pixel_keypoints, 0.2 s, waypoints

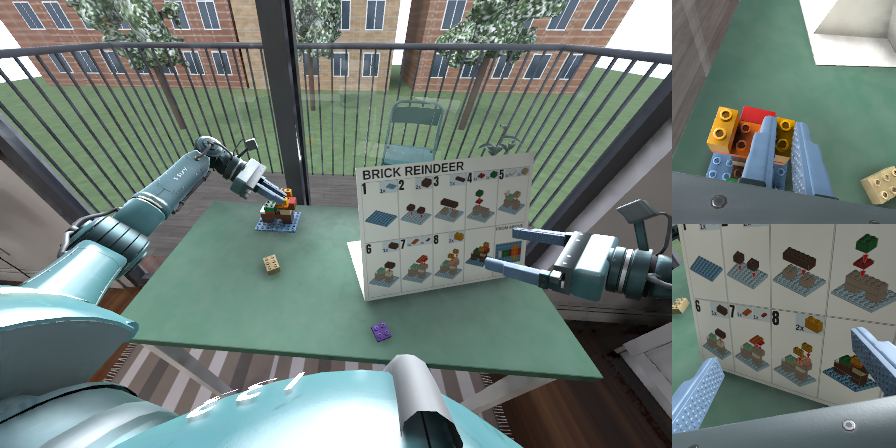R 316 45 412, -58 -15 80, 77 -42 47, 110. L -158 -75 638, 79 50 36, -8 66 -74, 14. Base. Camera 483, 0 -75 -67

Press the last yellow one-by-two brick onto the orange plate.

R770565502 L406425506443464514446457497
